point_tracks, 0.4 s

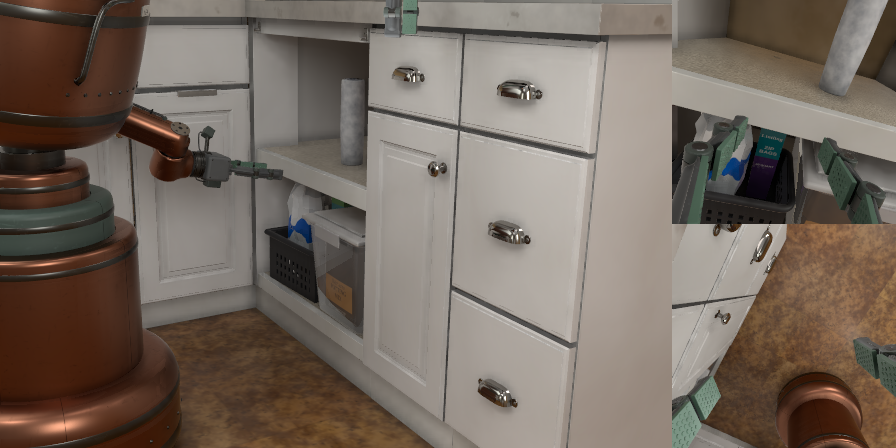R 108 -310 1313, -1 96 27, -26 26 -93, 138. L -174 -135 2027, 85 5 53, 51 24 -83, 82. Camera 772, 1 -96 -27
0: (403.1, -42.1, 1.281)
1: (408.9, 33.0, 1.386)
2: (391.3, 36.4, 1.239)
10: (223.1, 166.1, 1.963)
11: (275.5, 173.7, 1.985)
12: (257.9, 166.4, 2.069)

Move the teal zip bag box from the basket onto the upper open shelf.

0: (402.8, -30.7, 1.286)
1: (408.6, 43.3, 1.391)
2: (391.1, 47.9, 1.244)
10: (222.8, 172.2, 1.967)
11: (275.0, 179.8, 1.989)
12: (257.5, 172.2, 2.073)
